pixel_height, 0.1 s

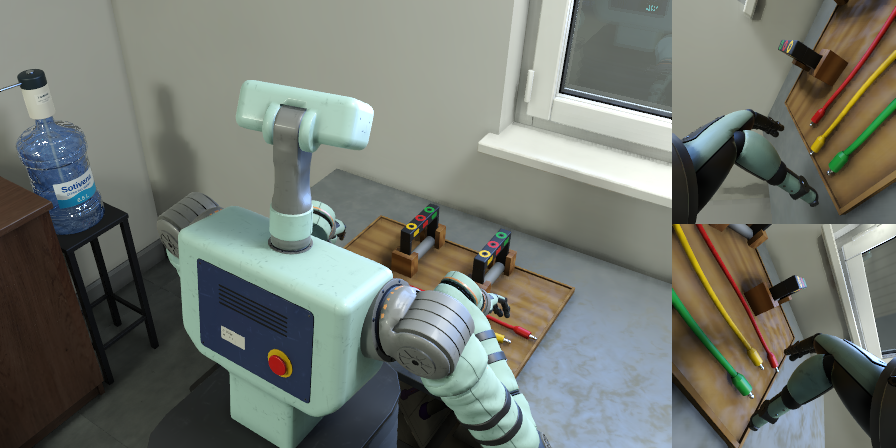R 289 1003 1032, 33 94 -8, 51 -11 85, 81, tips 13 -10 103, 18 89 104, 3 90 105. L -46 973 1276, -21 94 26, -53 11 -84, 81, tips 13 10 103, 18 -89 104, 3 -90 105. Base. Camera 1092, -2 58 82, 100 3 0

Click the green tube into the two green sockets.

R492329088500500500500t500503501i500497501m500497500 L328248117500500500500t500497501i500503501m500503500 B500500500
